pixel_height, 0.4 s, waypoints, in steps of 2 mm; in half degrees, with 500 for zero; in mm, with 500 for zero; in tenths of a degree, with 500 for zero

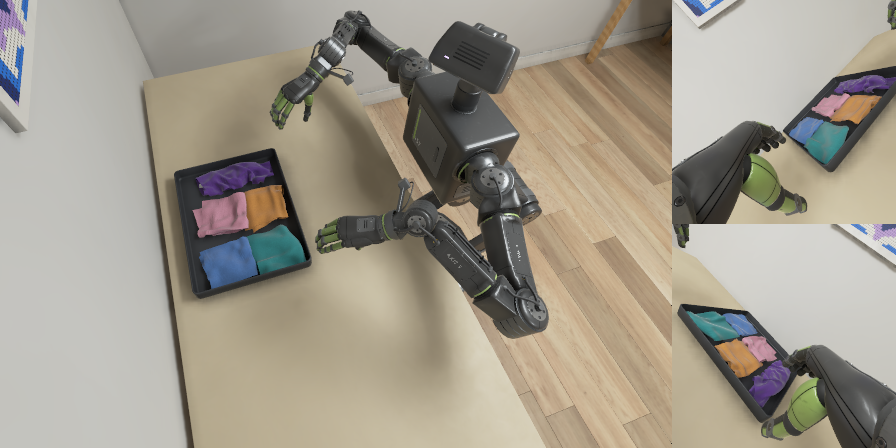R -123 874 896, -26 94 -22, -71 -34 -62, 84, tips 15 -3 124, 21 97 126, 4 97 125, -13 96 122, -28 97 106. L 15 865 479, -35 94 2, 94 35 -4, 83, tips 15 2 125, 21 -96 126, 4 -96 126, -13 -97 122, -27 -96 107. Base. Camera 1835, 0 85 52, 100 0 0

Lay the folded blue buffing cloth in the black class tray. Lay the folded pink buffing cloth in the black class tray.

done
